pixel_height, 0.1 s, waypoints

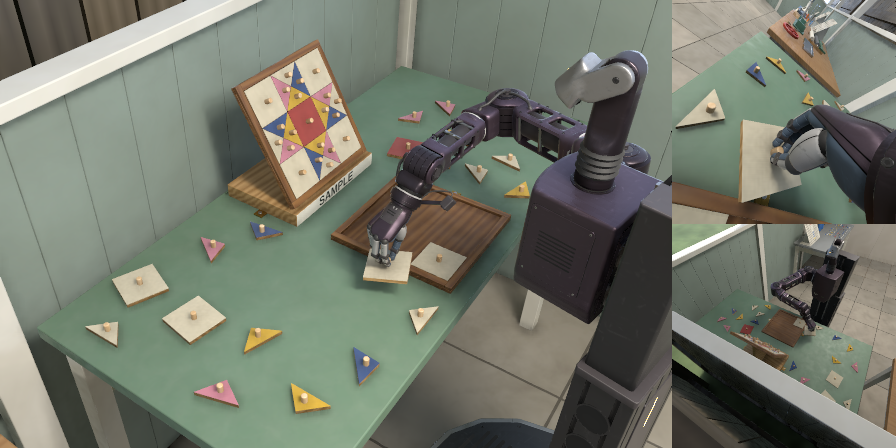R 113 935 1053, 0 100 0, -74 0 -68, 5, tips 13 29 104, 20 47 105, 5 47 106, -8 34 52, -18 33 47. Base. Camera 1011, 0 63 78, 100 -1 0

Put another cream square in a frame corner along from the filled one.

R419235076500516500495t500506498i499497499m500497499r500501499l501501499
